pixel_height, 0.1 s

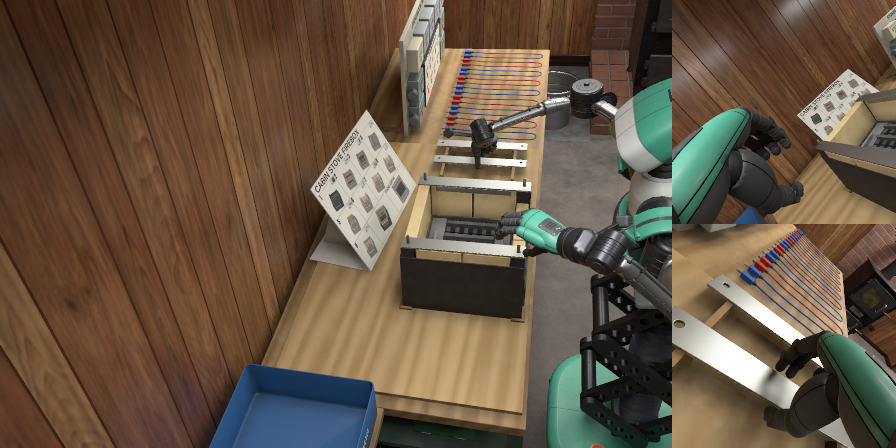R 324 1317 1878, 2 100 9, 26 -9 96, 42, tips 15 18 125, 24 75 125, 6 75 125, -10 40 66, -22 39 59. L 268 952 1062, -37 82 44, 53 57 -62, 42, tips 15 -18 125, 22 -75 126, 4 -75 125, -13 -76 122, -28 -77 109. Base. Camera 1360, -7 63 77, 99 11 0

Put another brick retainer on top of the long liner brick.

R478159043500500500498t500503500i500498501m500498501r500500500l500500500 L518239407t500500500i500500500m500500500r500500500l500500500 B500500500
